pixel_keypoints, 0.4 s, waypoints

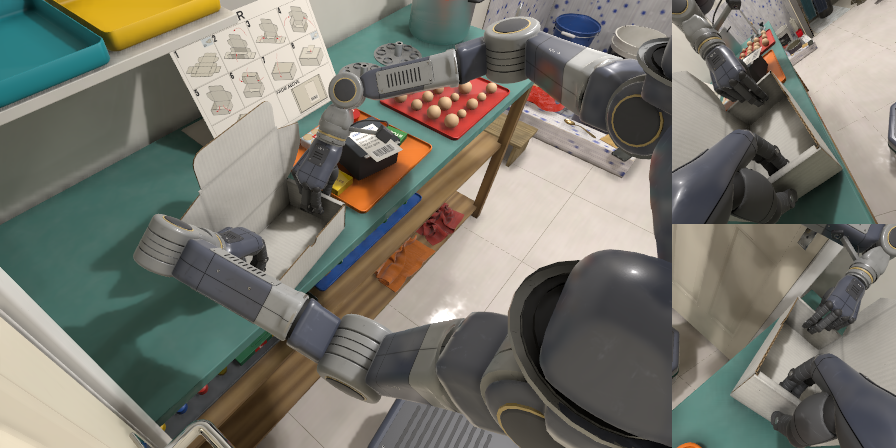R -32 -42 922, -2 65 76, -55 63 -55, 6, tips 15 38 124, 23 58 125, 6 59 124, -10 43 56, -22 42 51. L -158 96 804, -1 65 76, -54 64 -55, 6, tips 15 -36 124, 23 -57 125, 6 -56 124, -11 -43 56, -22 -42 51. Base. Camera 1544, 2 -65 -76

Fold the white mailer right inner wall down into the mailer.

R487401511489462508484470512t501510497i500497499m500497499r500500500l501500501 L410511513416577513423566510t502490497i500504499m499506497r500500500l500500500 B500500500
